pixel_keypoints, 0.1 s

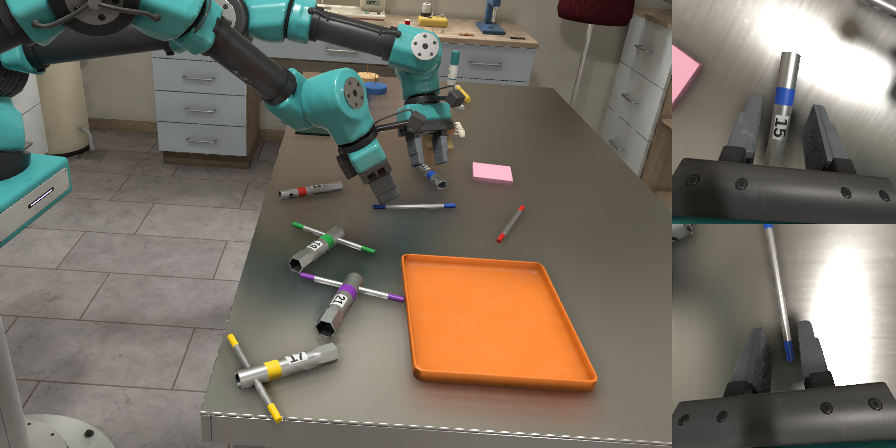R 86 -60 1103, 46 75 48, 14 47 -87, 27. L 181 -128 1240, 12 99 -3, -94 11 -31, 40. Camera 497, 6 -88 -47

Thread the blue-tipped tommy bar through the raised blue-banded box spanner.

R523375507551450507556467507 L584321504
